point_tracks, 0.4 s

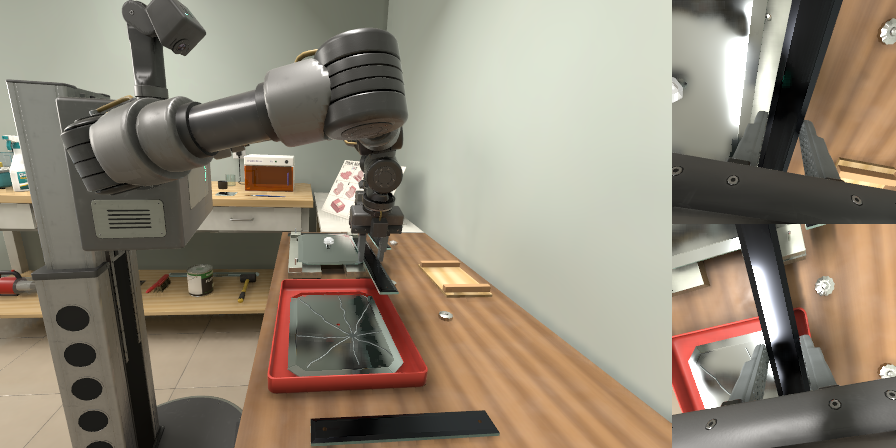R 81 73 736, -6 87 49, 99 1 11, 35. L 116 15 1018, -2 97 26, 99 0 11, 35. Base. Camera 366, 4 -97 -26
0: (376.2, 208.8, 0.677)
1: (358.1, 254.4, 0.733)
2: (381.3, 254.4, 0.739)
10: (372.8, 190.8, 0.987)
11: (379.1, 227.5, 1.021)
12: (362.4, 227.6, 1.015)
base: (0.000, 0.000, 0.000)

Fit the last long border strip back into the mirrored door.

0: (336.2, 198.4, 0.778)
1: (329.5, 239.2, 0.836)
2: (337.0, 239.2, 0.839)
10: (362.2, 197.3, 0.988)
11: (363.1, 233.9, 1.020)
12: (357.0, 233.9, 1.017)
